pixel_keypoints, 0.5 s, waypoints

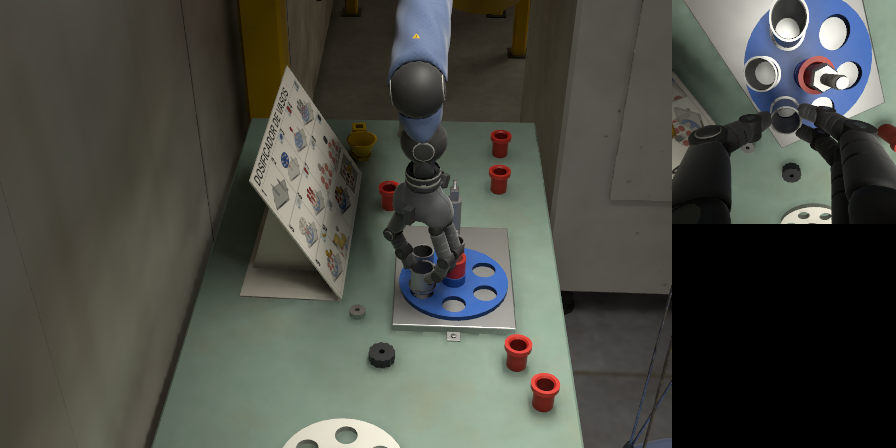R 154 73 1734, 4 80 60, 80 33 -50, 31, tips 0 -27 175, 15 27 177, -15 26 177. Base. Camera 2009, -3 -80 -60

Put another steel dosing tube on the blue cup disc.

R584486503575560501592571506t500524490i500480493m500480493 B500500500
